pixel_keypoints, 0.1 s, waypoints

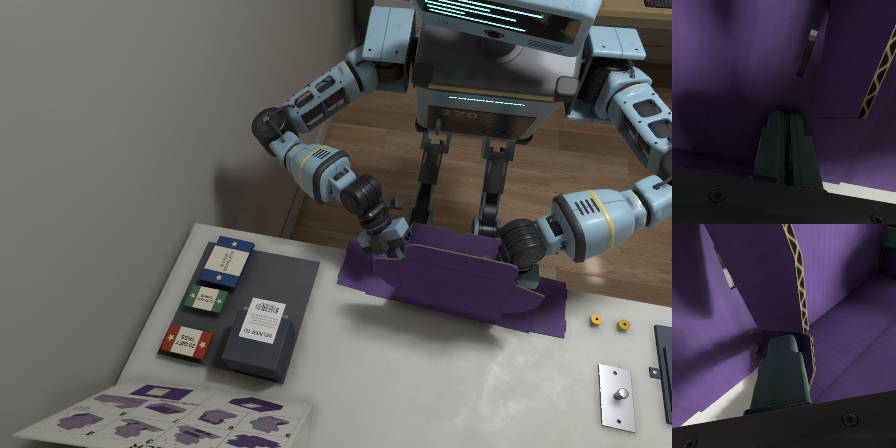R 156 108 1052, 49 83 27, 74 -23 -62, 0. L 366 167 1031, 5 63 77, 97 16 -19, 2. Base. Camera 1812, -7 -55 -83

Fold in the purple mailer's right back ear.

R564525471579593476586593477 L672570509663612510655610509 B500501500
